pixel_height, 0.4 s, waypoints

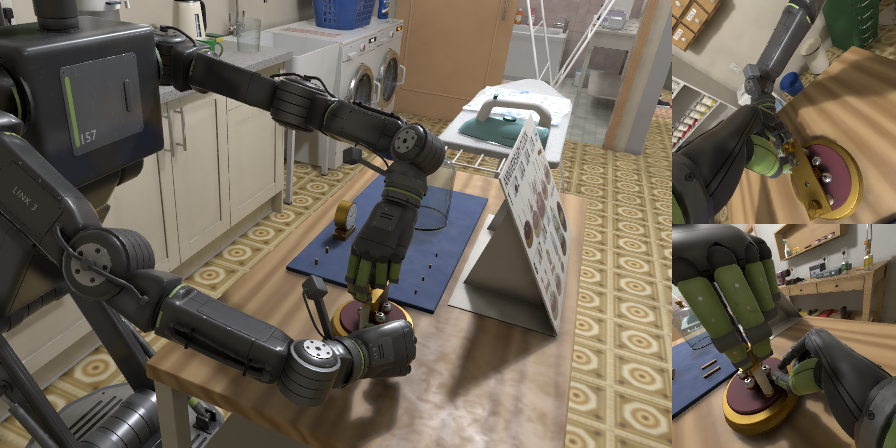R 112 552 682, 9 54 84, 98 -21 3, 0, tips 18 38 124, 16 57 126, 6 44 75, -10 40 66, -21 39 59. L 78 479 692, 1 100 0, 49 -1 87, 22, tips 15 -28 124, 24 -65 125, 6 -66 125, -10 -41 65, -21 -39 59. Base. Camera 596, 3 47 88, 100 -6 0

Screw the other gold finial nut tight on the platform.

R382336031498500501510t481488500i500500500m500500500r500501500l500500500 L368287116500463500496t501496499i500502500m500502500r500500500l501500501 B500500500
